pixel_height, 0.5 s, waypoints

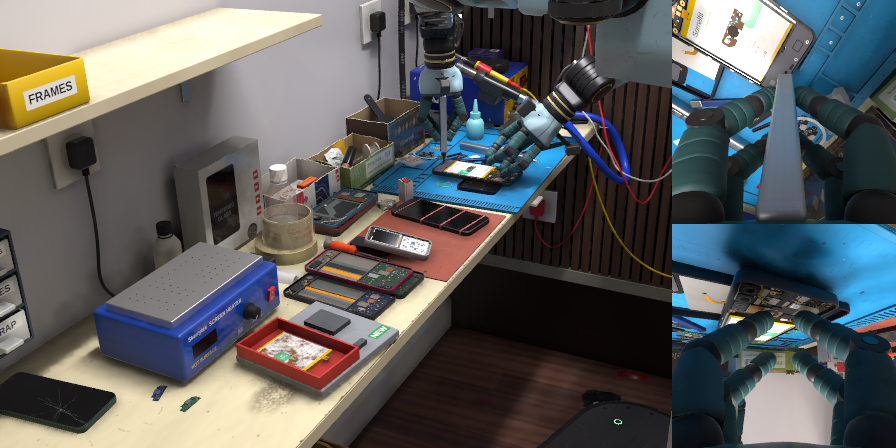R 277 601 1544, -71 70 6, -8 0 -100, 14, tips 19 -15 131, 19 15 131, -19 15 131, -19 -14 131. L 181 569 1643, 4 100 -1, -100 4 1, 7, tips 19 13 131, 19 -10 131, -19 -5 130, -19 5 130. Base. Camera 645, -2 42 91, 100 5 0

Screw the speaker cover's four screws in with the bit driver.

R498164038500500499505t501499500i500503502m500500500r500500500 L451135071500648500493t500484493i499525486m500520488r500479488 B500500500
